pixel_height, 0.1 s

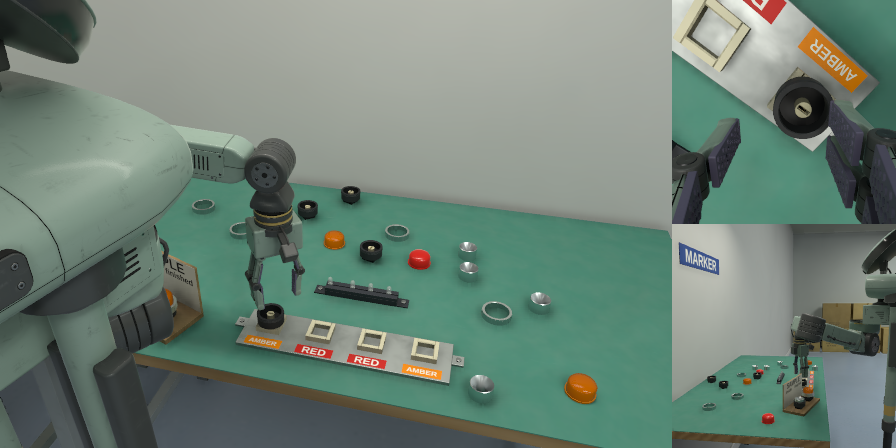R -100 635 806, -1 100 0, -91 -1 -41, 60. Base. Camera 716, 0 52 85, 100 -1 0

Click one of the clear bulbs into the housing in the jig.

R286283084500450499500
